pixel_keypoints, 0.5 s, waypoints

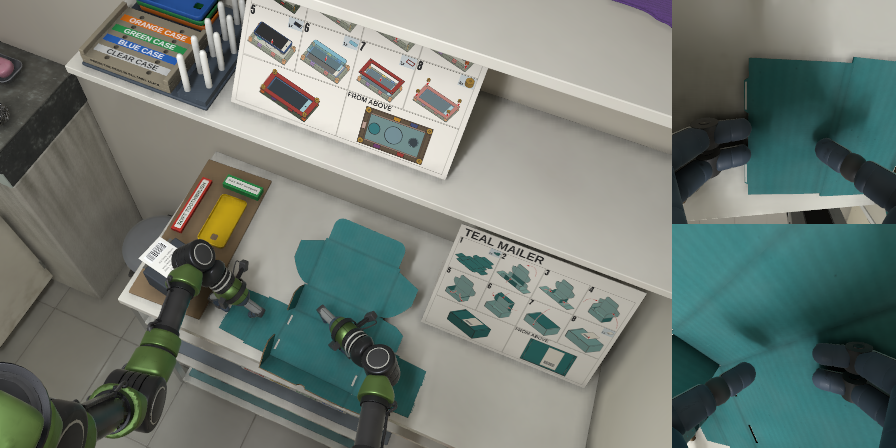R -9 259 1452, -28 5 96, 60 79 13, 43, tips 0 -31 129, 12 30 130, -12 29 131. L -240 220 1480, 7 54 84, 91 32 -28, 49, tips 0 33 130, 12 -33 131, -12 -33 131. Base. Camera 1407, 5 -50 -87

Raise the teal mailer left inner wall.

R510670508486642505502674508t500499500i500501500m500511504 L384587499414629488397621494t500500500i500502499m500504499
